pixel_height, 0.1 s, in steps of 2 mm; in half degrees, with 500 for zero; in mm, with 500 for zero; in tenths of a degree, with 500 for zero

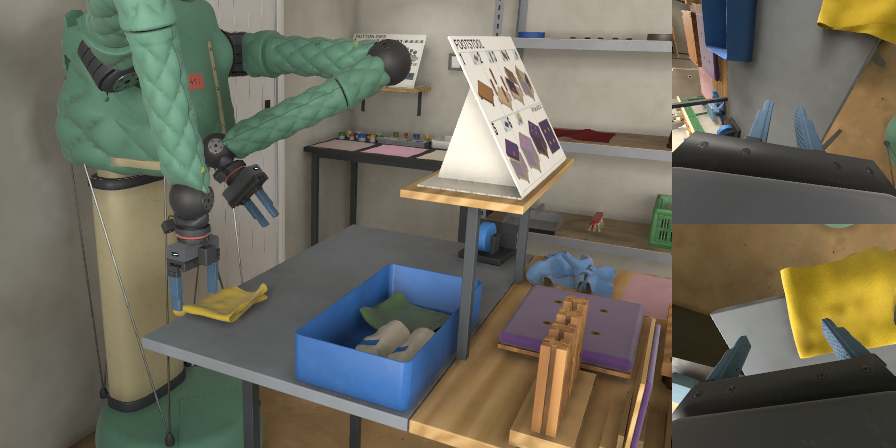R -282 531 1246, -1 100 -1, 47 1 88, 100. L -155 434 1509, 62 71 -33, -63 70 33, 31. Base. Camera 1385, 1 28 96, 100 -2 0

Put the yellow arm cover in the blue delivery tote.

R195296425500500500500 L268216475500500500500 B500500500
